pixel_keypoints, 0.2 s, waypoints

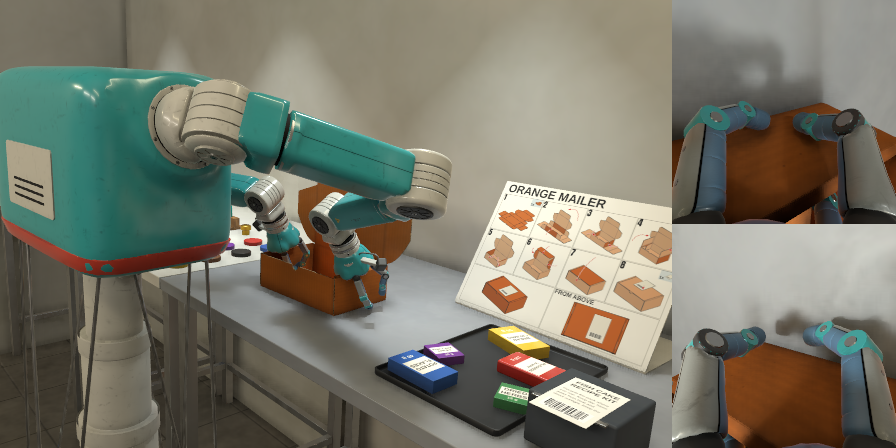R 68 152 1289, 36 80 48, -93 32 16, 47, tips 0 -30 123, 30 0 123, 0 30 123, -30 0 123. L -99 107 1457, 28 80 53, -1 -55 83, 13, tips 0 19 121, 24 0 119, 0 -7 114, -7 0 115. Base. Camera 448, 4 -98 -21

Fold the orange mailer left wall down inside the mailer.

R508545503545601501513617502t500499500i500500500m500504501r499500500 L441517502457568503457575511t500479487i470500484m500519488r520500485
